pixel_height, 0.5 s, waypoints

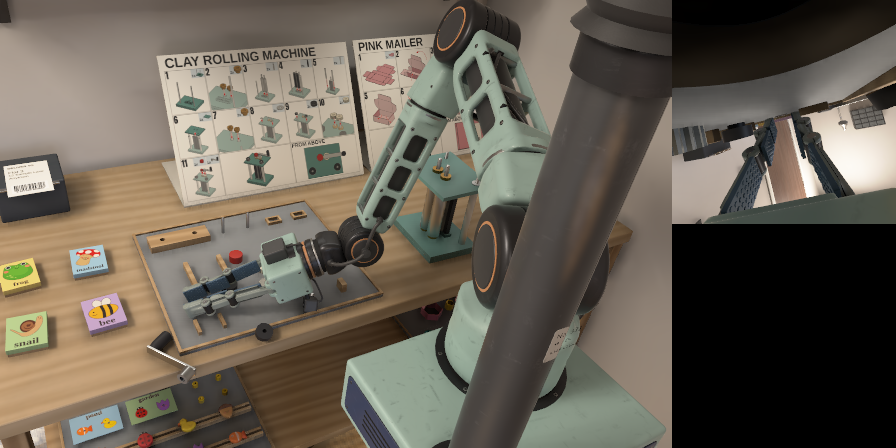R -163 674 723, -91 35 -20, 22 0 -98, 26. Base. Camera 698, 5 57 82, 100 -9 0

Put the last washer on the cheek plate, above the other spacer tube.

R198299022500500499492 B500500500
